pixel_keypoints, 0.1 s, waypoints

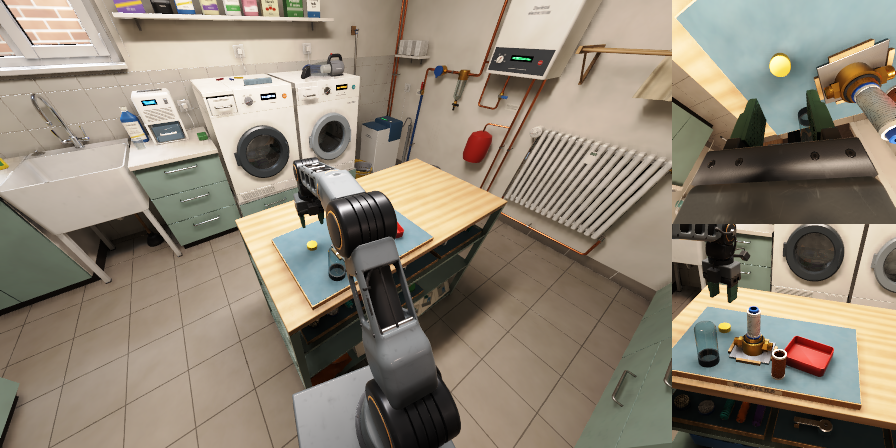R -84 -13 775, 0 76 66, 94 -21 25, 52. Camera 656, 0 -76 -66

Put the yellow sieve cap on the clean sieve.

R471474560463517552485509557
